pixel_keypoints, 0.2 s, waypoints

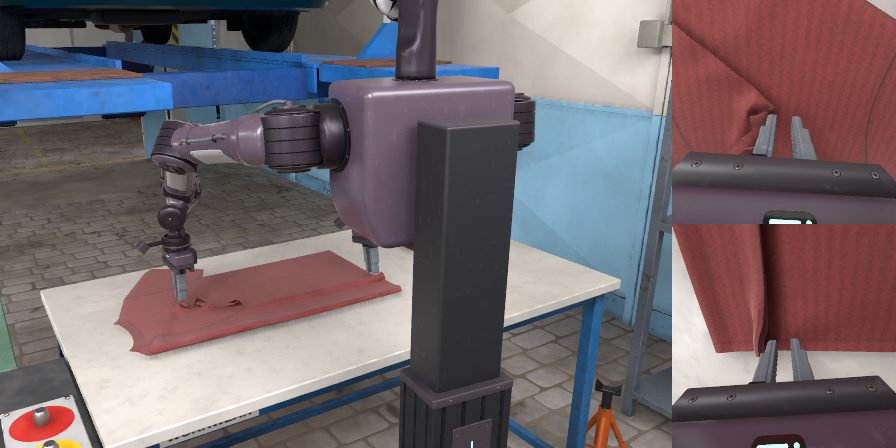R 102 124 1757, 10 98 14, -51 -7 86, 16. L -393 177 1591, 1 96 28, -52 -23 82, 18. Base. Camera 681, 0 -95 -30

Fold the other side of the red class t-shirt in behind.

R528495505537559503528556507 L339528503341590505347599502
